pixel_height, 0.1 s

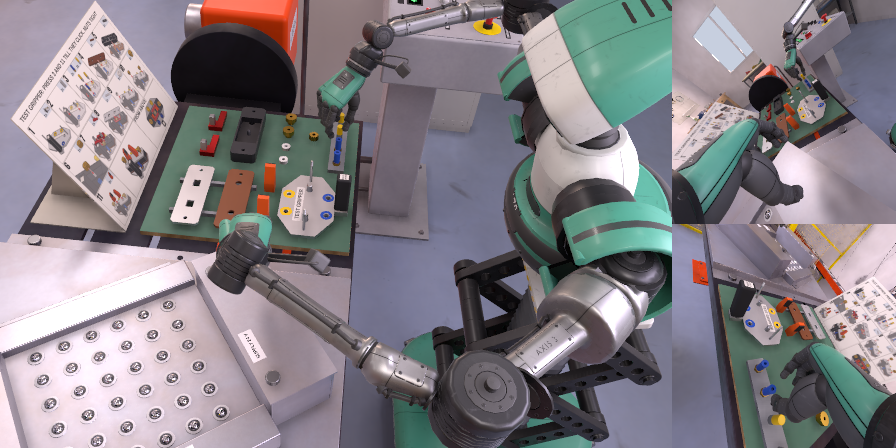R 70 868 1104, 0 100 0, -75 0 -66, 15, tips 15 26 124, 15 68 125, 6 43 74, -10 40 66, -22 39 60. L -67 772 637, -1 98 21, 2 21 -98, 67, tips 15 -6 125, 24 -88 126, 6 -88 125, -10 -40 66, -21 -39 59. Base. Camera 951, 5 73 68, 100 -7 0

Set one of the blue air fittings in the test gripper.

R338130080500500500499t500500500i500500500m500500500r500500500l500500500 L258259178500500500501t500500500i500500500m500500500r500500500l500500499 B500500500
